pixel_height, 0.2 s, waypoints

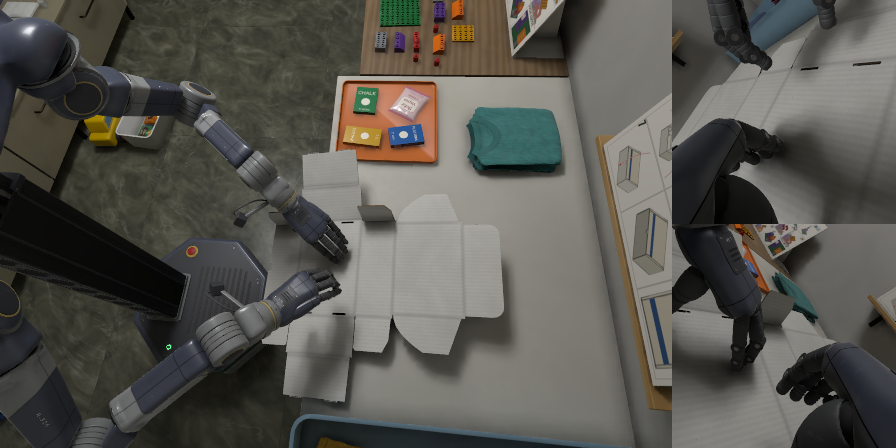R -112 816 187, 32 94 11, 66 -31 68, 61, tips 15 5 125, 21 79 125, 4 82 125, -12 86 122, -27 88 110. L -109 885 322, 27 96 -7, -65 24 72, 96, tips 14 15 122, 21 -105 125, 4 -106 125, -12 -107 122, -27 -101 104. Base. Camera 901, -8 92 39, 100 8 0

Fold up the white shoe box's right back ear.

R325305089504484494488t500510500i500498500m500496500r500493500l500492500 L322245004499500500494t504490504i500499500m500500500r500500500l499497498 B500500500
